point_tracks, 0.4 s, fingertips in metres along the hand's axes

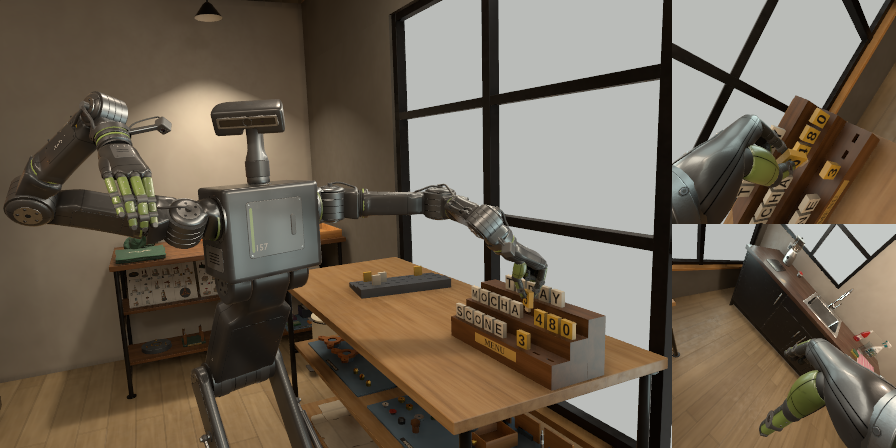R -348 -9 866, 5 99 15, 60 9 -80, 96, tips 15 -12 123, 21 106 124, 4 106 125, -13 107 122, -28 104 102. L 470 168 1190, 11 92 38, -99 11 1, 1, tips 16 -35 124, 16 -57 126, 7 -45 63, -11 -43 56, -22 -42 51. Base. Camera 566, -6 -99 -15
0: (131.5, 150.0, 0.848)
1: (130.8, 215.7, 0.913)
2: (149.0, 220.9, 0.820)
3 thumb: (0.015, -0.012, 0.123)
4 index: (0.021, 0.106, 0.124)
5 middle: (0.004, 0.106, 0.125)
6 ring: (-0.013, 0.107, 0.122)
7 little: (-0.028, 0.104, 0.102)
10: (529.7, 247.6, 1.144)
11: (523.3, 292.3, 1.190)
12: (531.7, 291.3, 1.190)
13 thumb: (0.016, -0.035, 0.124)
14 index: (0.016, -0.057, 0.126)
15 middle: (0.007, -0.045, 0.063)
16 ring: (-0.011, -0.043, 0.056)
17 little: (-0.022, -0.042, 0.051)
base: (0.000, 0.000, 0.000)

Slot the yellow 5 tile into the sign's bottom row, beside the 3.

0: (131.1, 150.0, 0.849)
1: (130.5, 215.7, 0.913)
2: (148.6, 220.9, 0.820)
10: (541.6, 274.5, 1.110)
11: (532.1, 320.1, 1.153)
12: (539.1, 318.2, 1.158)
13 thumb: (0.018, -0.050, 0.119)
14 index: (0.018, -0.042, 0.121)
15 middle: (0.007, -0.045, 0.062)
17 little: (-0.022, -0.041, 0.051)
